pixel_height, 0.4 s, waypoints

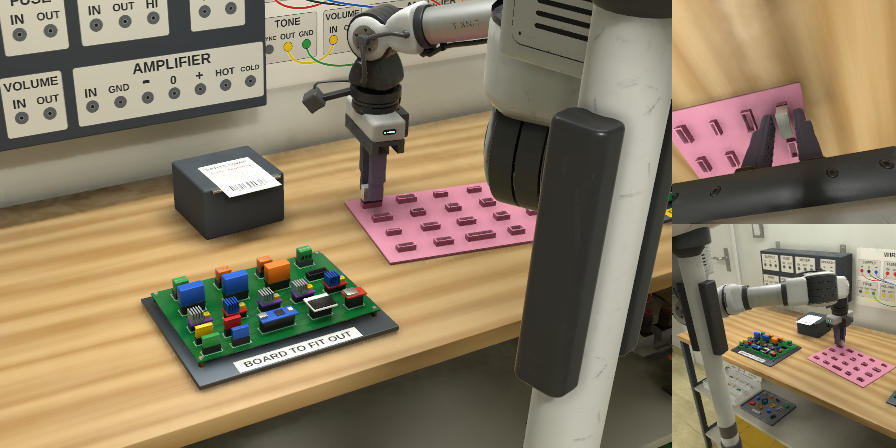R 59 592 1230, -1 100 1, -32 -1 95, 22. Base. Camera 628, 1 47 88, 100 -2 0

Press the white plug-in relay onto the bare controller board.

R371186036499499499478 B500500500
